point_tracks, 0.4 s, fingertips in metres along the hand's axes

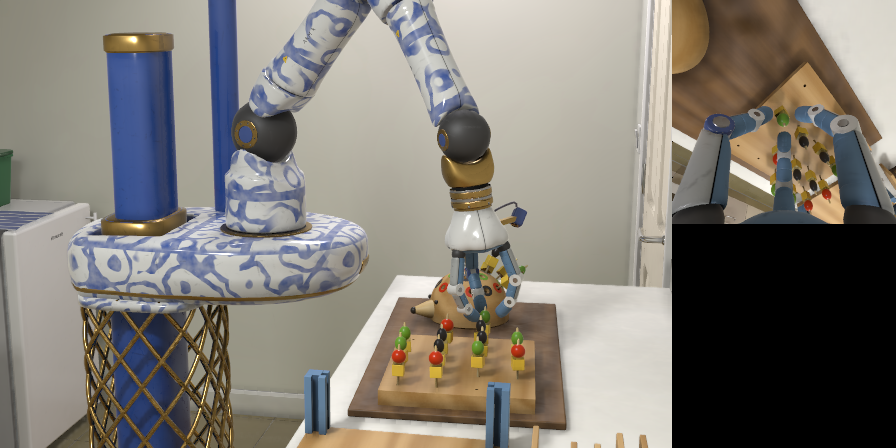R 216 121 1467, 14 97 17, 12 15 -98, 30, tips 0 -23 147, 20 12 147, -20 12 147. Base. Camera 503, -1 -98 -20
0: (474.0, 225.8, 1.446)
1: (479.4, 302.4, 1.491)
2: (488.6, 310.6, 1.442)
3 thumb: (0.000, -0.023, 0.147)
4 index: (0.020, 0.012, 0.147)
5 middle: (-0.020, 0.012, 0.147)
base: (0.000, 0.000, 0.000)

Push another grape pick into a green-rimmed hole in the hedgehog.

0: (473.4, 236.0, 1.449)
1: (478.8, 312.2, 1.494)
2: (488.0, 320.6, 1.445)
